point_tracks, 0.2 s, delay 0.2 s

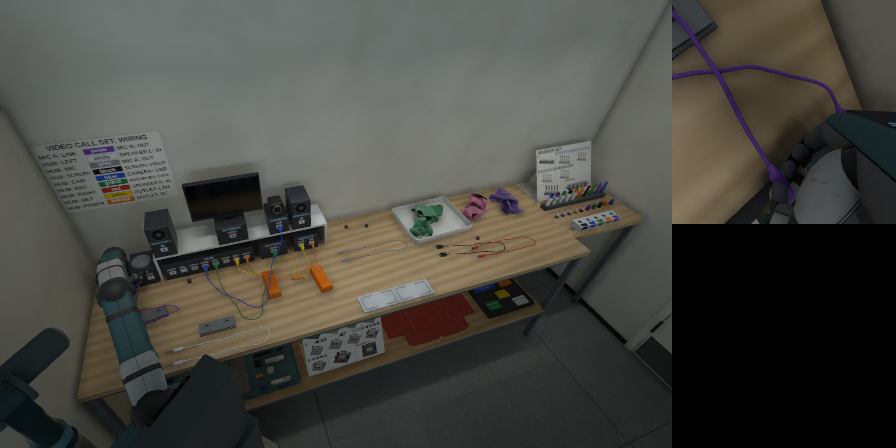R -843 253 1565, 36 25 90, -80 58 16, 0, tips 20 35 106, 19 56 109, 7 45 63. Base. Camera 1282, 3 -75 -66
0: (113.8, 278.5, 1.458)
1: (140.7, 280.5, 1.564)
2: (137.3, 283.1, 1.567)
3: (0.020, 0.035, 0.106)
4: (0.019, 0.056, 0.109)
5: (0.007, 0.045, 0.063)
base: (0.000, 0.000, 0.000)

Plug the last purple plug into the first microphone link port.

0: (113.7, 278.5, 1.457)
1: (140.7, 280.4, 1.563)
2: (137.3, 283.0, 1.566)
3: (0.020, 0.039, 0.104)
4: (0.020, 0.052, 0.106)
